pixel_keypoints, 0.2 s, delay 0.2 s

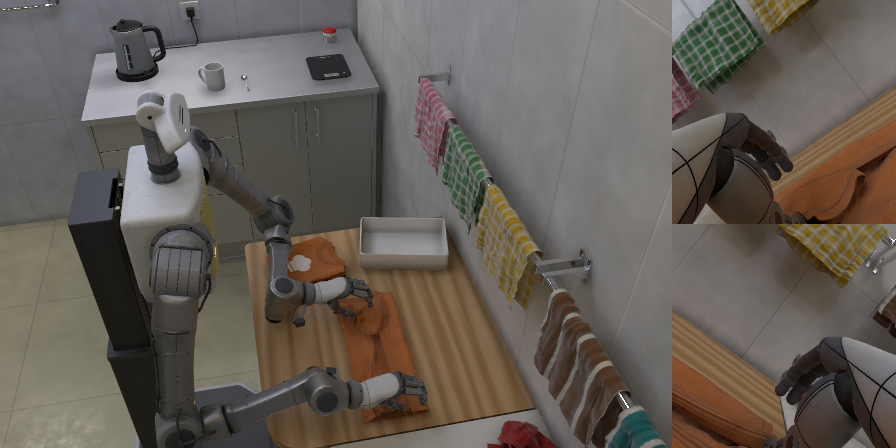R 178 427 1605, 63 53 57, 76 -58 -29, 44, tips 14 21 134, 25 81 135, 7 81 135, -11 82 131. L 66 234 1836, 62 51 60, -75 61 26, 45, tips 14 -20 134, 25 -81 135, 6 -81 136, -11 -81 131. Base. Camera 1400, -3 -77 -63

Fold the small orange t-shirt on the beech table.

R543728495560768496581747497t500500500r500500500 L497592495512633496533612494t500500500i500499500m500500500r500501501
